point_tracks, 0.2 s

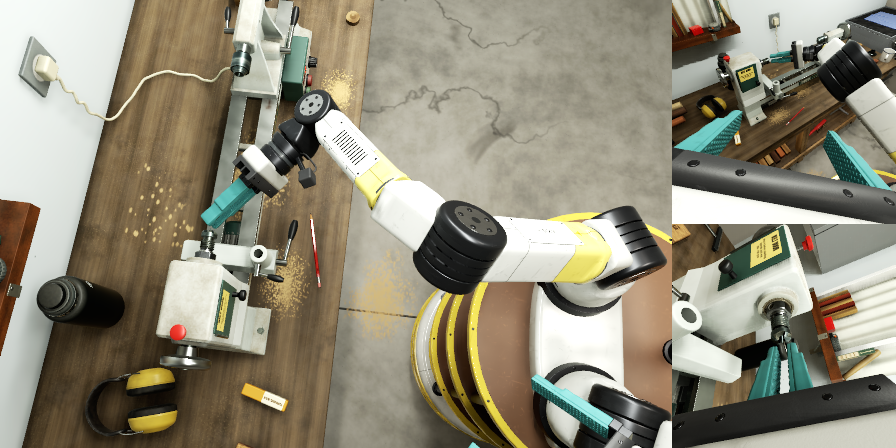R -218 -10 924, -73 68 2, -23 -23 -94, 12. L 213 238 631, -61 -37 70, 75 -56 35, 110. Camera 1176, 0 -26 -97
0: (261.4, 171.2, 0.922)
1: (215.9, 219.4, 0.939)
2: (207.7, 215.1, 0.909)
10: (607.3, 491.9, 0.547)
11: (543.2, 383.4, 0.654)
12: (475.6, 458.1, 0.608)

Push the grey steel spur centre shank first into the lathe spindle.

0: (261.1, 173.1, 0.921)
1: (215.6, 221.4, 0.938)
2: (207.4, 217.1, 0.908)
10: (607.4, 491.8, 0.547)
11: (543.2, 383.4, 0.654)
12: (475.6, 458.1, 0.608)
